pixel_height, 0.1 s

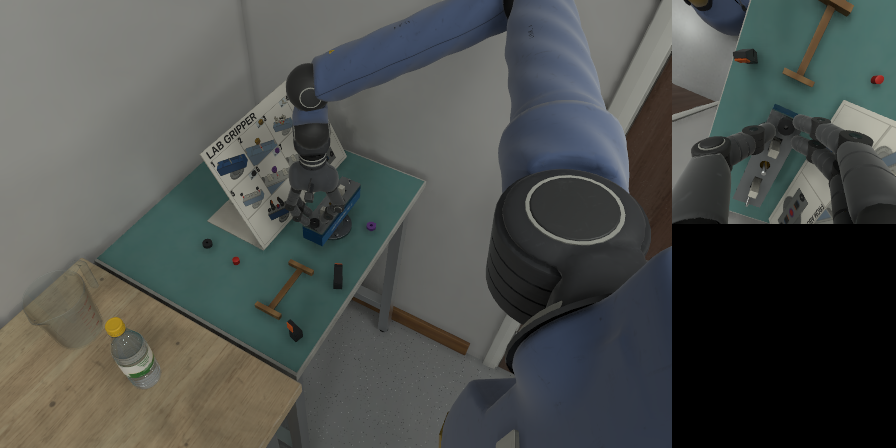R -46 943 828, 0 100 0, -99 0 16, 21, tips 0 -22 176, 15 21 178, -15 20 178. Base. Camera 1071, 0 76 65, 100 0 0

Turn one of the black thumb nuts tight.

R314214129500452500501t500500500i500500500m500500501 B500500500
